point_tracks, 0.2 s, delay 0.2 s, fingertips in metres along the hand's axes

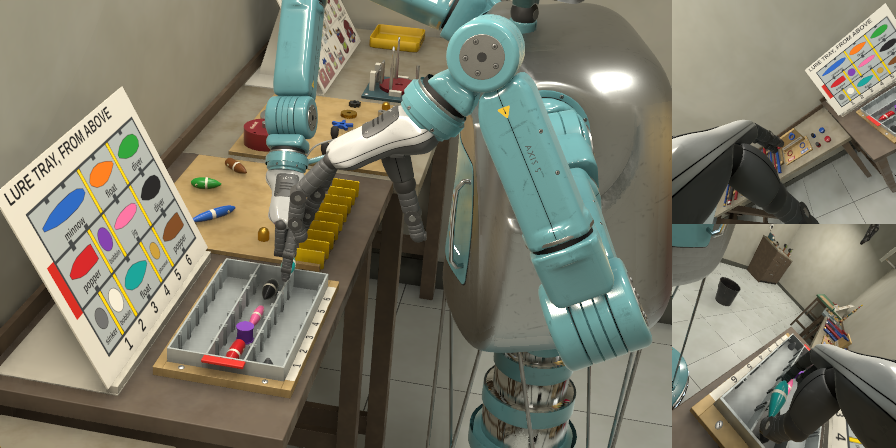R -72 57 1718, -5 90 43, -9 43 -90, 36, tips 15 12 124, 15 83 126, 6 44 64. L 24 4 1130, -5 89 45, 100 5 2, 96, tips 15 12 123, 21 -106 124, 4 -106 125. Base. Camera 900, 5 -89 -45
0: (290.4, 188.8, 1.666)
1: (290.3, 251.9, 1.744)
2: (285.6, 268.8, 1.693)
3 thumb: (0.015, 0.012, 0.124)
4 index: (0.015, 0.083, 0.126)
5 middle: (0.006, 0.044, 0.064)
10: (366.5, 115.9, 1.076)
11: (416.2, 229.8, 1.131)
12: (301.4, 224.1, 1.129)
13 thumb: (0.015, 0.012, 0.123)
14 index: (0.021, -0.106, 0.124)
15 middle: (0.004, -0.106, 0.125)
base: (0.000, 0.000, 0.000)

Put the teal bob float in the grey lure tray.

0: (290.6, 208.4, 1.609)
1: (290.2, 275.3, 1.679)
2: (284.4, 288.2, 1.642)
3 thumb: (0.015, 0.020, 0.124)
4 index: (0.015, 0.075, 0.126)
10: (366.6, 115.3, 1.076)
11: (416.2, 229.3, 1.131)
12: (301.4, 223.4, 1.129)
